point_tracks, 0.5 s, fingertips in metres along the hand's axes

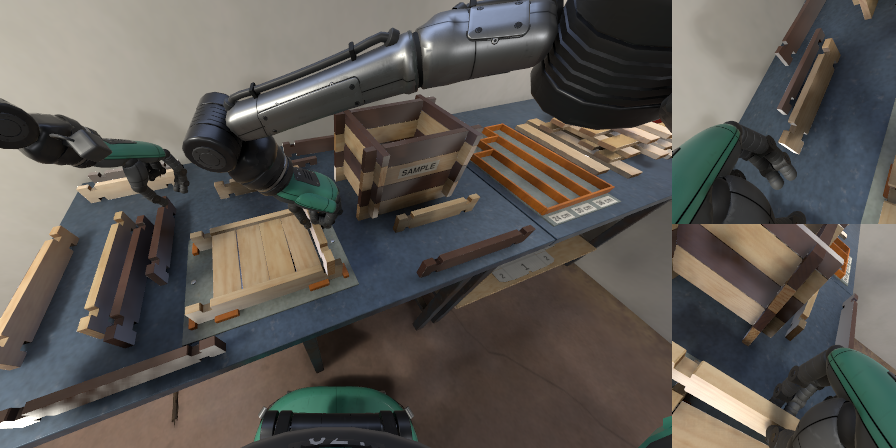R -41 -5 423, -5 64 77, 94 -22 25, 9, tips 15 36 124, 24 59 126, 6 59 125, -10 40 61, -21 38 55. L -333 -62 459, 0 65 76, -33 71 -62, 28, tips 14 -26 124, 23 -68 125, 6 -68 125, -10 -40 66, -21 -39 60. Base. Head 0 41. Camera 421, 0 -65 -76
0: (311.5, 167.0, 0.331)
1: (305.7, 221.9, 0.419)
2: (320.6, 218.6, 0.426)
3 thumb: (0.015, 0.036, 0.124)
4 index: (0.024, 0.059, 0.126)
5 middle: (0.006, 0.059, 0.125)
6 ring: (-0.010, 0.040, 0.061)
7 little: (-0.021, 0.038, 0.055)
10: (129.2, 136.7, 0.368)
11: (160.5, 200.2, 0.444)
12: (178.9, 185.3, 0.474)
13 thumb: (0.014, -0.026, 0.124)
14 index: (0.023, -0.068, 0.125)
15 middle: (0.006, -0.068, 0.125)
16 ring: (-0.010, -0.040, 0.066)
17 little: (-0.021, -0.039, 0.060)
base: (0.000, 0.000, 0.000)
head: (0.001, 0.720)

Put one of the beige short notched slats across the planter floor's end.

0: (312.1, 179.2, 0.341)
1: (308.5, 229.7, 0.431)
2: (318.6, 227.3, 0.436)
3 thumb: (0.017, 0.056, 0.116)
4 index: (0.022, 0.047, 0.121)
5 middle: (0.005, 0.050, 0.120)
7 little: (-0.020, 0.038, 0.054)
10: (128.9, 136.3, 0.367)
11: (160.4, 199.9, 0.444)
12: (178.7, 185.1, 0.473)
13 thumb: (0.015, -0.026, 0.124)
16 ring: (-0.010, -0.040, 0.065)
head: (0.000, 0.718)
